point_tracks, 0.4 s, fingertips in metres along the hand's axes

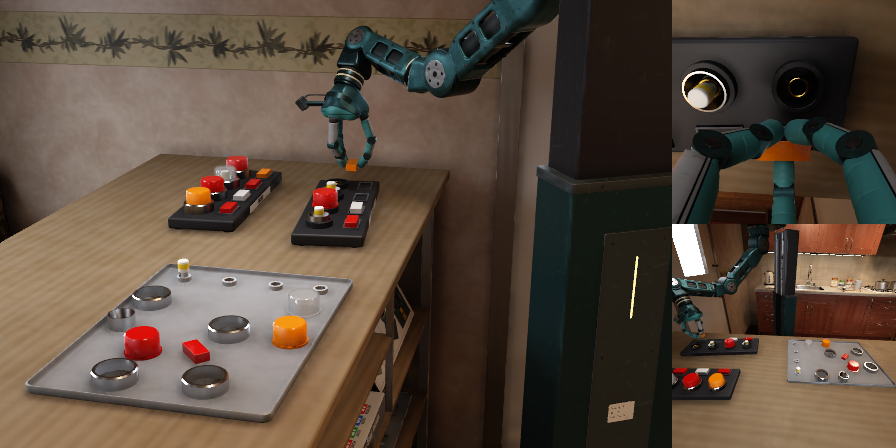R 21 -138 1930, 2 95 32, 61 -27 75, 17, tips 0 -9 153, 8 5 152, -27 16 155. Base. Camera 1405, -1 -95 -31
0: (344.0, 102.5, 1.891)
1: (339.8, 160.1, 1.916)
2: (350.3, 156.4, 1.944)
3 thumb: (0.000, -0.009, 0.153)
4 index: (0.008, 0.005, 0.152)
5 middle: (-0.027, 0.016, 0.155)
base: (0.000, 0.000, 0.000)

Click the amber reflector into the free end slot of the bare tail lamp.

0: (356.0, 114.3, 1.911)
1: (352.5, 171.0, 1.937)
2: (361.6, 167.5, 1.962)
3 thumb: (0.000, -0.009, 0.152)
4 index: (0.007, 0.004, 0.152)
5 middle: (-0.024, 0.014, 0.154)
